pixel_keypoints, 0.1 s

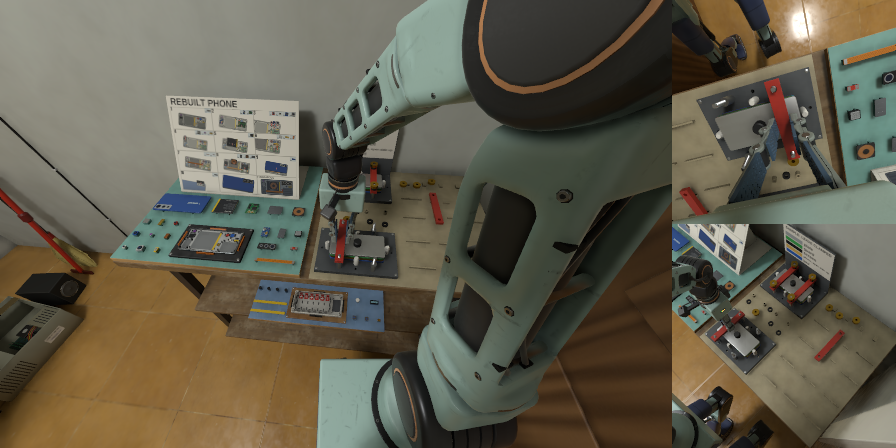R 15 32 633, 0 66 75, -99 -8 7, 21. Base. Head 0 49. Camera 559, 0 -66 -75

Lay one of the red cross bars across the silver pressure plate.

R505470508508518508501517505 B500500500
